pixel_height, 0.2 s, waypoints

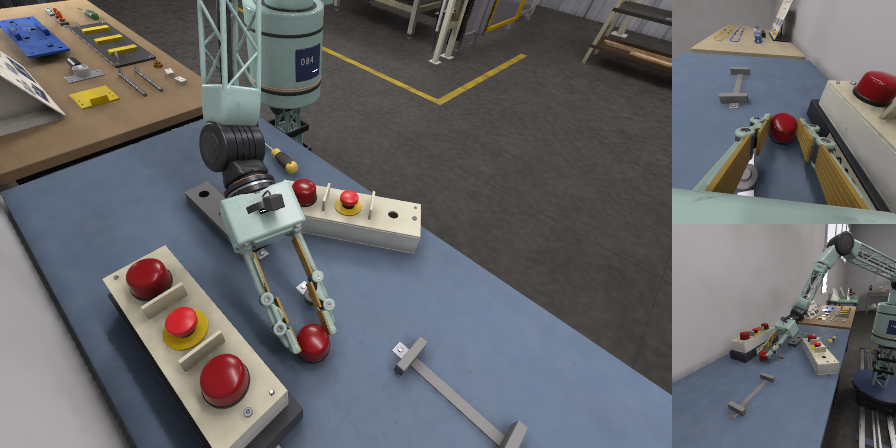R -6 520 242, 44 50 -75, -86 0 -51, 52. Base. Camera 569, 6 74 68, 100 -8 0

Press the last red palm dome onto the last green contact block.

R307327049500500500491 B500499500
